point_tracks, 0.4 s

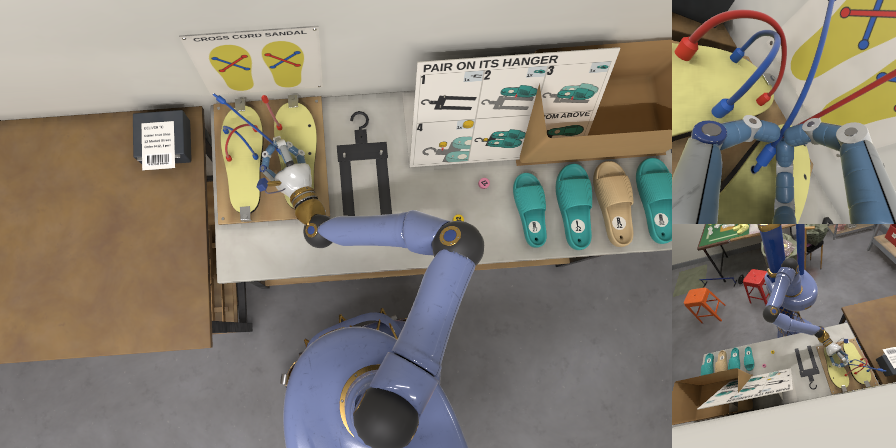R -143 -192 1387, -43 -83 35, 80 -53 -28, 4, tips 0 -13 134, 7 5 132, -7 5 132. Base. Camera 2160, -1 -18 -98
0: (295.0, 182.4, 1.344)
1: (270.4, 144.2, 1.390)
2: (278.3, 138.3, 1.383)
3: (0.000, -0.013, 0.134)
4: (0.007, 0.005, 0.132)
5: (-0.007, 0.005, 0.132)
base: (0.000, 0.000, 0.000)

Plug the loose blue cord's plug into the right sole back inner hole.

0: (295.3, 182.4, 1.346)
1: (271.4, 143.7, 1.392)
2: (277.9, 138.9, 1.386)
3: (0.000, -0.010, 0.132)
4: (0.007, 0.004, 0.132)
5: (-0.005, 0.003, 0.131)
base: (0.000, 0.000, -0.001)
